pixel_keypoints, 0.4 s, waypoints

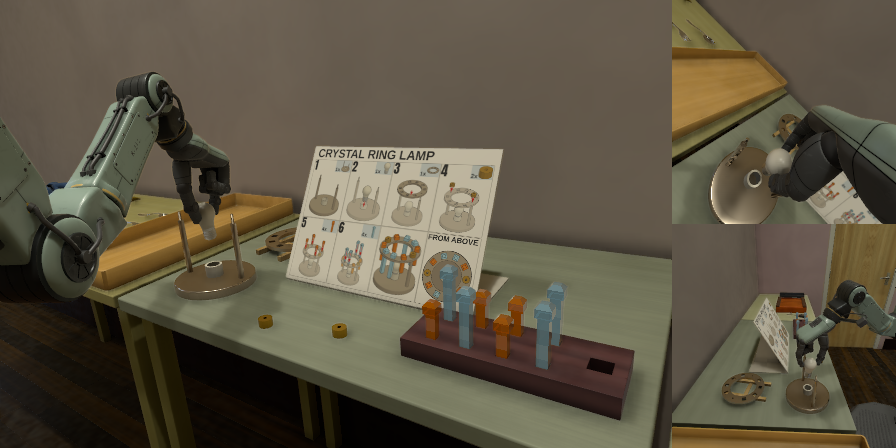R -263 -28 983, 9 95 29, 39 -31 87, 23, tips 19 27 149, 20 84 150, 8 54 76, -14 52 68. Base. Camera 397, -9 -95 -29

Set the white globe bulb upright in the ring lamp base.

R362418511369508518377501504t500504499i500497499m500498505r500499504
